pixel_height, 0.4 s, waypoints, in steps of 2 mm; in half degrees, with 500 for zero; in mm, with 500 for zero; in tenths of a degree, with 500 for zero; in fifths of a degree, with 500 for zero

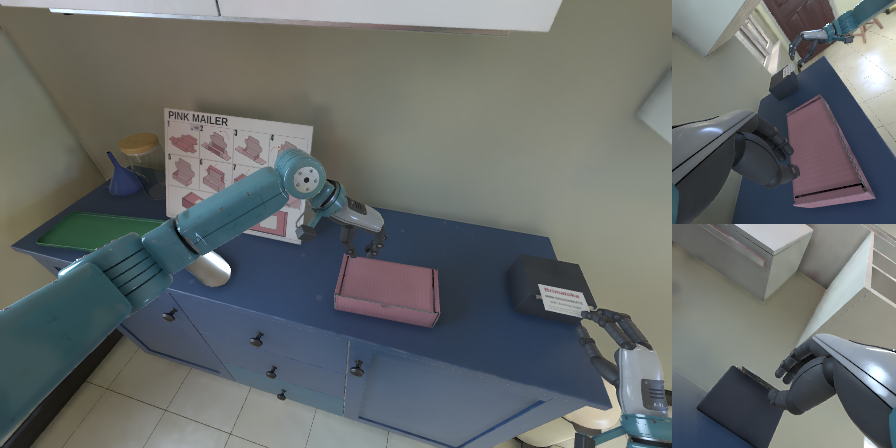R 453 482 238, 4 33 94, 9 -94 33, 19, tips 15 31 124, 21 64 125, 4 65 125. L 53 440 375, 3 100 1, -99 3 -14, 15, tips 15 -32 124, 21 -61 125, 4 -62 126. Base. Head 10 44. Camera 1362, 0 69 72, 100 0 0

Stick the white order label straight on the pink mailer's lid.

R582315439500500500502t500498501i500501500m500500501 L361251461500500500499t500500500i500500500m500500500 B500500500
